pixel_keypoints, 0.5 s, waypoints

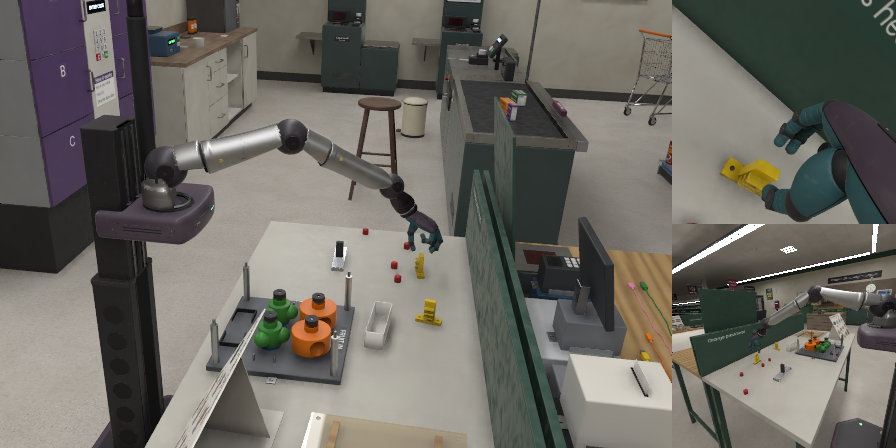R 273 75 2008, -4 91 40, 100 4 0, 41, tips 15 19 124, 24 75 125, 6 75 125, -10 40 66, -21 39 60. Base. Camera 964, 4 -91 -40

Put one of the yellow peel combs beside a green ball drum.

R587492505576544505592544505t500507500i500493500m500491500l499500500 B500500500
